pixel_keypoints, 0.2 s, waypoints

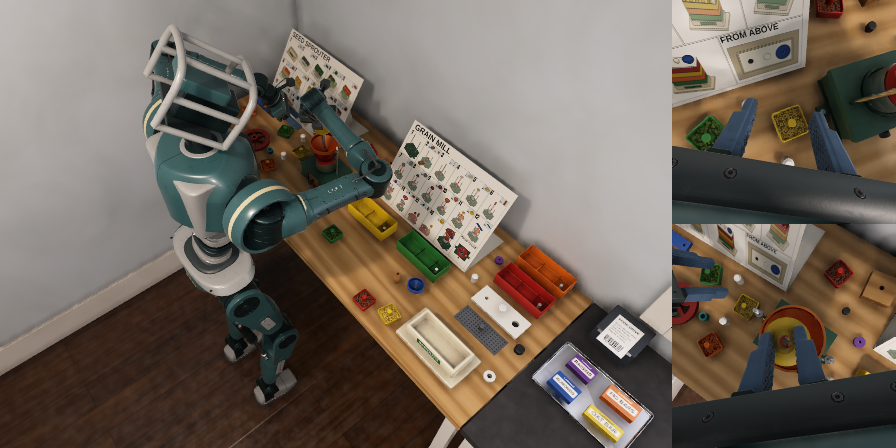R -45 -324 1635, 9 10 99, 99 6 -10, 20. L -141 -373 1828, 57 43 70, 15 78 -60, 53. Base. Camera 1371, 0 -61 -79

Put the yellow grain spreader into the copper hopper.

R481335506482353505488353506 L439315500 B500500500
